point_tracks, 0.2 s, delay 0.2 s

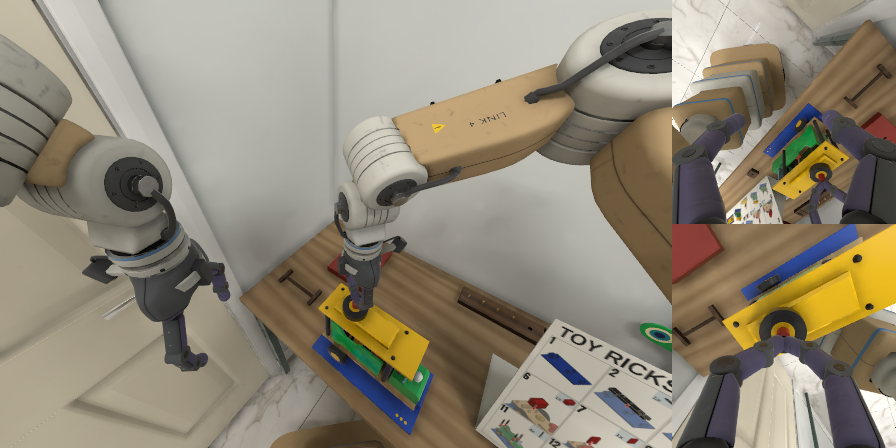R 42 150 453, 0 76 65, 37 61 -71, 0, tips 0 -6 146, 0 5 146. L -180 143 326, 0 75 66, -4 -66 75, 76, tips 0 46 146, 0 -46 147. Base. Head -7 41. Camera 1416, 0 -75 -66
0: (360.0, 258.1, 0.375)
1: (353.7, 292.9, 0.460)
2: (358.0, 301.2, 0.446)
3: (0.000, -0.006, 0.146)
4: (0.000, 0.005, 0.146)
10: (172.0, 271.0, 0.247)
11: (222.6, 292.1, 0.362)
12: (197.6, 358.3, 0.289)
13: (0.000, 0.046, 0.146)
14: (0.000, -0.046, 0.147)
base: (0.000, 0.000, 0.000)
head: (-0.125, 0.715)

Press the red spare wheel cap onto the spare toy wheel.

0: (359.8, 257.6, 0.375)
1: (353.6, 292.5, 0.460)
2: (357.9, 300.8, 0.446)
3: (0.000, 0.003, 0.141)
4: (0.000, -0.008, 0.140)
10: (172.4, 270.7, 0.247)
11: (222.7, 291.8, 0.362)
12: (197.8, 357.9, 0.290)
head: (-0.127, 0.716)
